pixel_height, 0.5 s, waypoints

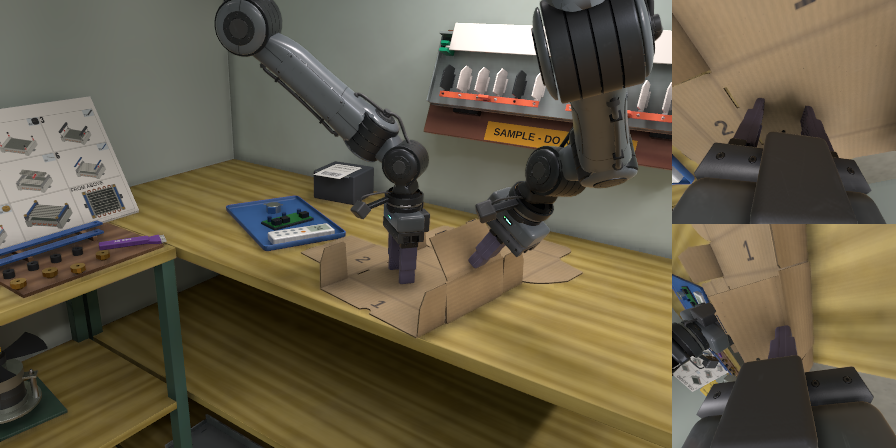R 236 419 956, -38 83 42, 55 56 -61, 0. L 122 497 1083, 0 100 0, 21 0 -98, 54. Base. Camera 512, 0 35 94, 100 0 0

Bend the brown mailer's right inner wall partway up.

R516250129503491494515 L400272009500499500500 B500500500
